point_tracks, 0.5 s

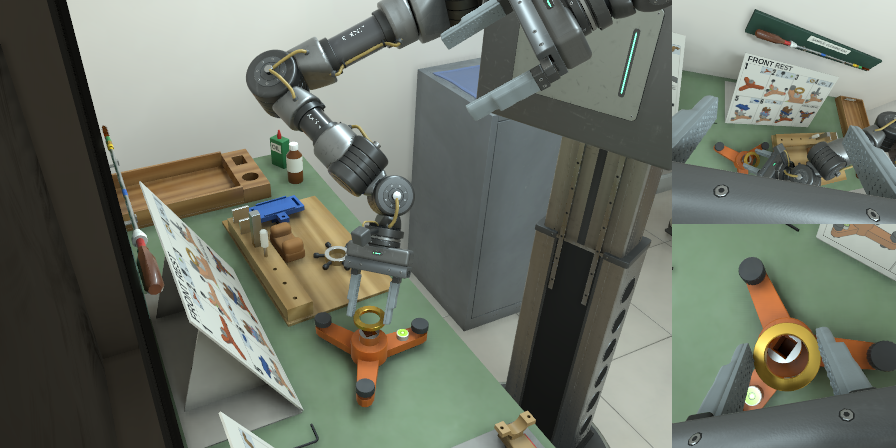R 59 156 1091, -17 98 1, -94 -17 29, 55. L 146 -172 701, -81 42 40, -13 -80 58, 110. Base. Camera 843, -2 -83 -56
0: (380.6, 244.7, 1.089)
1: (389.4, 316.8, 1.080)
2: (348.1, 307.7, 1.102)
10: (567.5, 9.9, 0.653)
11: (451.1, 33.6, 0.739)
12: (480.4, 110.2, 0.663)
base: (0.000, 0.000, 0.000)

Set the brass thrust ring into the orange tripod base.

0: (380.5, 250.8, 1.081)
1: (387.2, 322.9, 1.074)
2: (350.4, 314.8, 1.092)
10: (566.9, 9.5, 0.653)
11: (450.8, 33.3, 0.740)
12: (479.9, 109.7, 0.664)
